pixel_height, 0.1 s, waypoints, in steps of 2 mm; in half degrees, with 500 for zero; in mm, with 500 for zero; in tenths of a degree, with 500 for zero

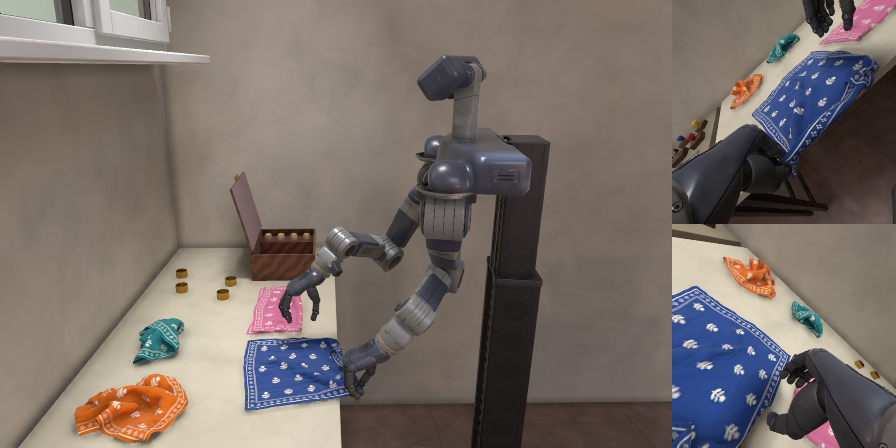R -95 660 1283, 0 100 0, -99 0 -13, 50, tips 15 14 125, 21 79 125, 4 79 125, -12 80 121, -27 82 109. L 54 714 1031, -4 100 1, 99 4 -12, 0, tips 17 -49 122, 23 -55 127, 5 -40 121, -12 -47 122, -28 -49 109. Base. Camera 1542, 0 29 96, 100 0 0

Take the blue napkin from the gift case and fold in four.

R300319437500500500501t500499500i500500501m500500500r500500500l500500500 L358387414499500501500t504469480i494530486m500504497r500500500l500500500 B500501500
